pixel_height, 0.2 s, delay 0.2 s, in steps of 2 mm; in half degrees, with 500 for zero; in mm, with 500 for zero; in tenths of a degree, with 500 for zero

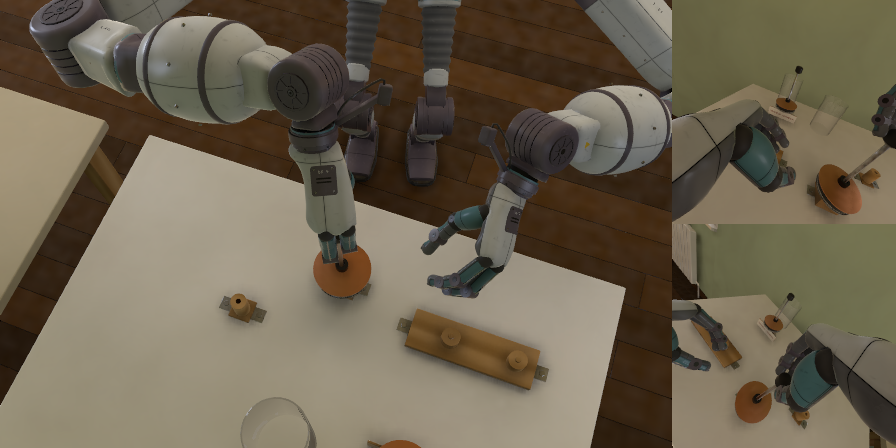R -35 960 409, 0 100 0, 6 0 -100, 17, tips 21 37 153, 33 75 154, 9 74 155. L 121 1060 393, -74 66 -14, -18 1 98, 36, tips 21 -29 153, 30 -86 154, 6 -86 154. Base. Camera 2011, -4 92 40, 100 4 0

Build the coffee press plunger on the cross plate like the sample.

R337231525501593501485t500513497i499492497m500493497 L436263476t500499500i500500500m500500500 B500500500
